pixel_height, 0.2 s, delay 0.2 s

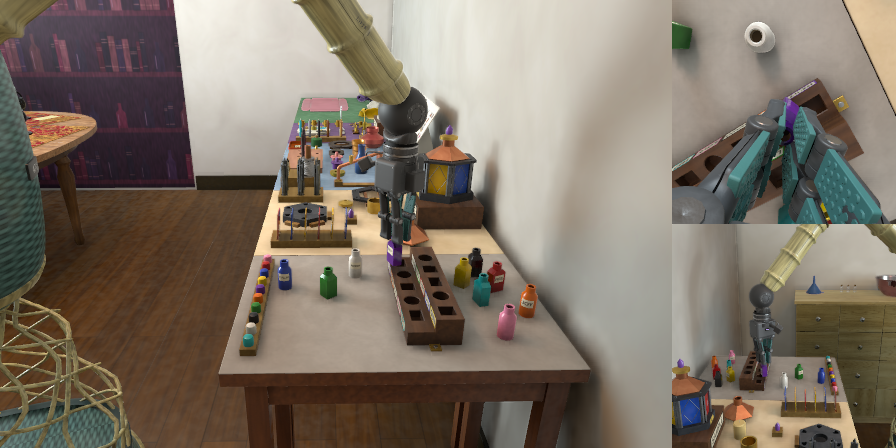R 116 385 872, -1 100 0, 74 1 67, 10. Camera 494, 0 39 92, 100 0 0

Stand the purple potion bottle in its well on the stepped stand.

R401224110500537499490
